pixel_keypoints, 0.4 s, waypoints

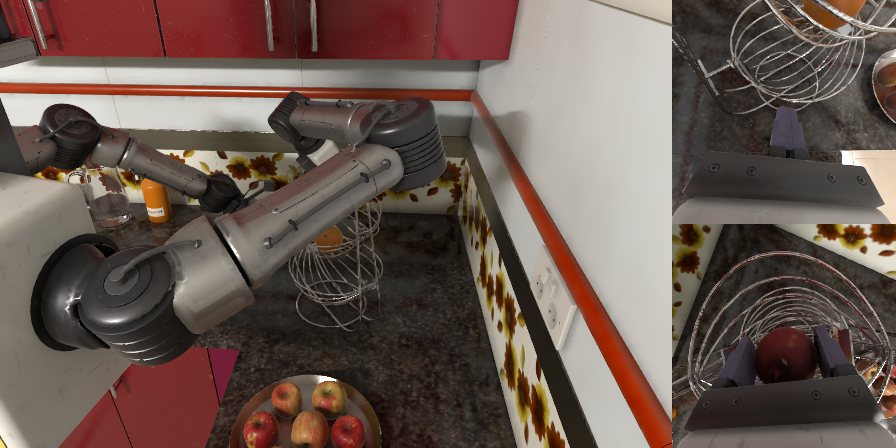R 4 -107 1001, 50 55 67, 50 45 -74, 69. L -151 36 1137, 75 63 20, -20 52 -83, 0. Base. Camera 796, -1 -85 -53

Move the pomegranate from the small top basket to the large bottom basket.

R426333420459378426477398427 L401477501439527498442519503 B500500500
